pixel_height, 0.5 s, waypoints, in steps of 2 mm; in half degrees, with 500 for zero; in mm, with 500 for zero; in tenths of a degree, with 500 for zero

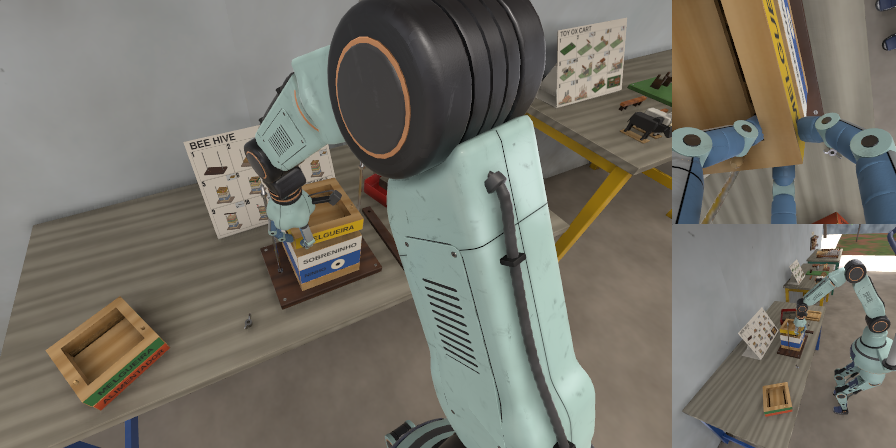R -84 553 472, 5 99 15, -35 16 -92, 22, tips 0 -20 147, 16 8 145, -16 9 144. Base. Camera 1521, 0 74 68, 100 0 0

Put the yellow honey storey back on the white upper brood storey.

R298239477507500497485t500530481i471479478m527483481 B500500500
